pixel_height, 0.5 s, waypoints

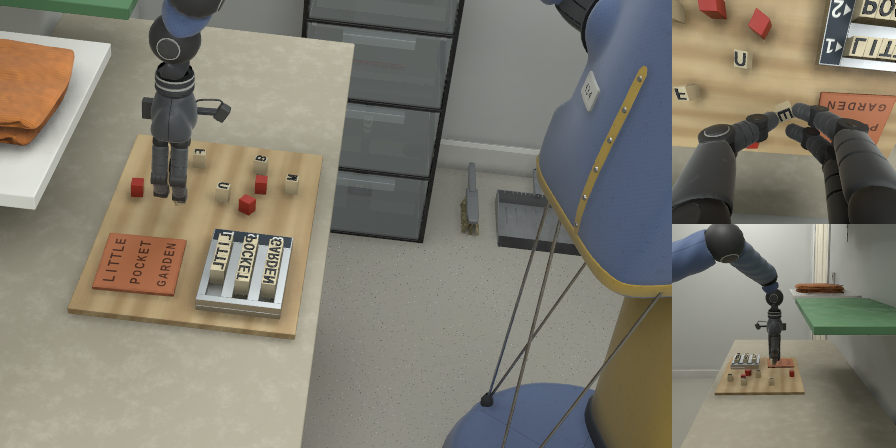R -169 1067 1475, 0 100 0, -5 0 -100, 12, tips 0 -18 176, 15 19 178, -15 13 176. Base. Camera 1148, 5 61 79, 100 -9 0

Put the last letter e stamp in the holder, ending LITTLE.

R191212100496432489488t500505498i500493498m500500500
